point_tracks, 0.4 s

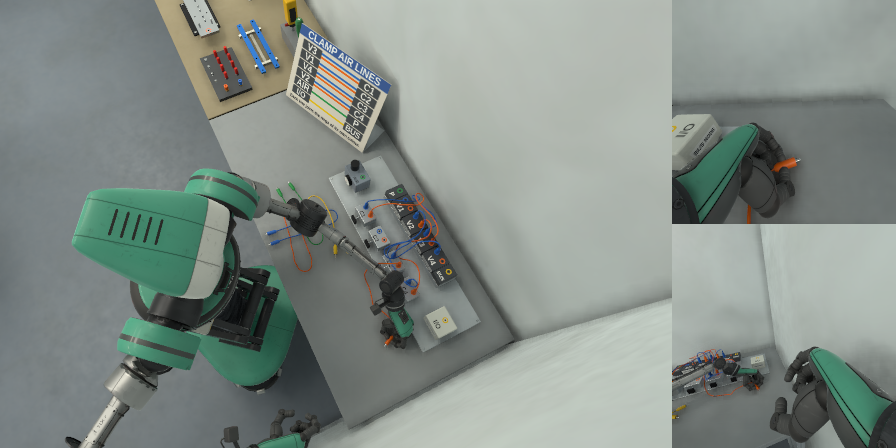R -81 440 1012, 25 -35 90, 97 9 -23, 13, tips 17 27 107, 17 67 108, 6 43 74, -10 41 66, -22 39 60. L 170 376 1388, -34 67 66, -74 -62 25, 0, tips 17 -36 105, 18 -57 108, 6 -44 65, -10 -41 58, -21 -40 53. Base. Camera 1425, 0 -37 -93
0: (282.0, 453.8, 0.904)
1: (293.7, 409.7, 1.016)
2: (307.1, 412.4, 1.008)
3: (0.017, 0.027, 0.107)
4: (0.017, 0.067, 0.108)
5: (0.006, 0.043, 0.074)
6: (-0.010, 0.041, 0.066)
7: (-0.022, 0.039, 0.060)
10: (404.5, 320.7, 1.308)
11: (385.6, 337.9, 1.390)
12: (390.4, 342.2, 1.385)
13: (0.017, -0.036, 0.105)
14: (0.018, -0.057, 0.108)
15: (0.006, -0.044, 0.065)
16: (-0.010, -0.041, 0.058)
17: (-0.021, -0.040, 0.053)
base: (0.000, 0.000, 0.000)

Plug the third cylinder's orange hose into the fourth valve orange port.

0: (282.3, 454.0, 0.904)
1: (293.9, 409.8, 1.016)
2: (307.4, 412.5, 1.008)
3: (0.017, 0.026, 0.107)
4: (0.017, 0.067, 0.107)
6: (-0.010, 0.040, 0.066)
10: (404.9, 320.4, 1.301)
11: (385.8, 337.6, 1.384)
12: (390.6, 341.9, 1.379)
13: (0.020, -0.055, 0.093)
14: (0.023, -0.038, 0.094)
15: (0.006, -0.045, 0.062)
16: (-0.010, -0.041, 0.057)
17: (-0.021, -0.041, 0.052)
